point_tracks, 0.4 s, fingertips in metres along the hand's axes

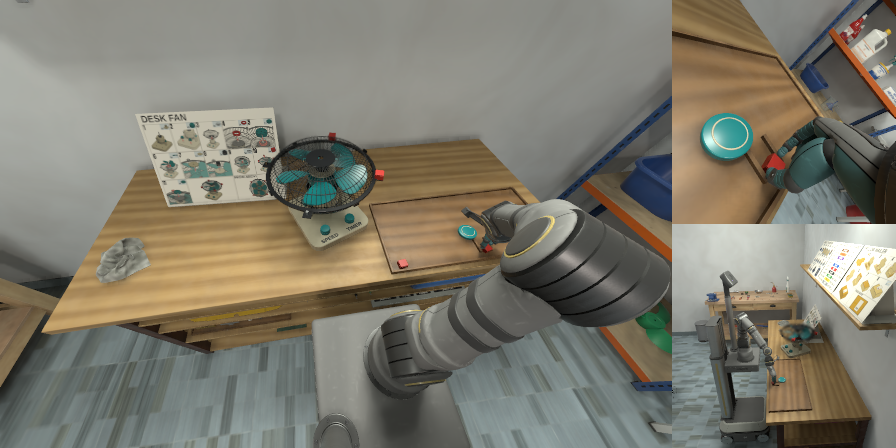R 457 62 674, 0 61 79, 92 -30 24, 10, tips 13 24 104, 13 55 104, 5 37 62. Base. Head -9 53. Camera 607, 0 -61 -79
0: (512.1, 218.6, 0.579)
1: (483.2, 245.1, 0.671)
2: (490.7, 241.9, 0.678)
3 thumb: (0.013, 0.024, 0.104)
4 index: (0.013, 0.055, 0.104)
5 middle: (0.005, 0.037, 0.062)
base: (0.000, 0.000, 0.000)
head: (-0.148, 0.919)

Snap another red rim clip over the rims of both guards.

0: (509.6, 220.8, 0.586)
1: (480.6, 247.2, 0.677)
2: (490.2, 243.2, 0.685)
3 thumb: (0.012, 0.018, 0.105)
4 index: (0.012, 0.060, 0.106)
5 middle: (0.006, 0.037, 0.062)
